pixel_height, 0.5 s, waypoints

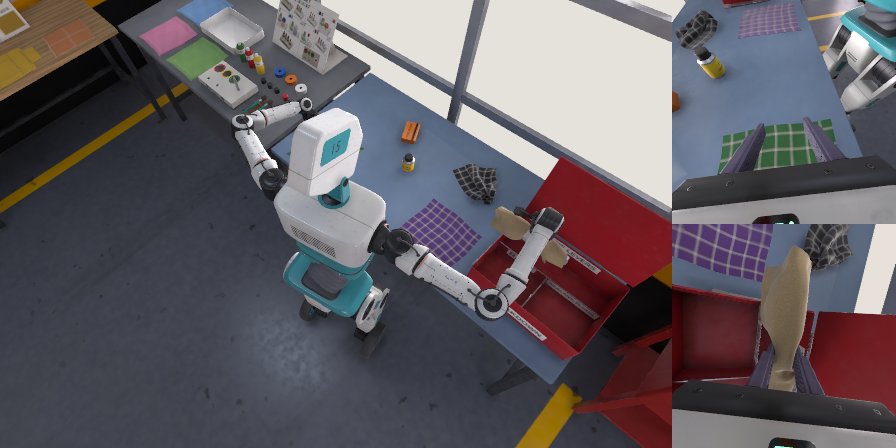R 589 1298 644, 21 93 28, 68 -35 64, 31. L -115 1420 1139, 47 74 -47, -71 0 -70, 70. Base. Camera 1489, -7 87 48, 100 8 0

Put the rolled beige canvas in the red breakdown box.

R560248185504500494491 L335155069 B500500500
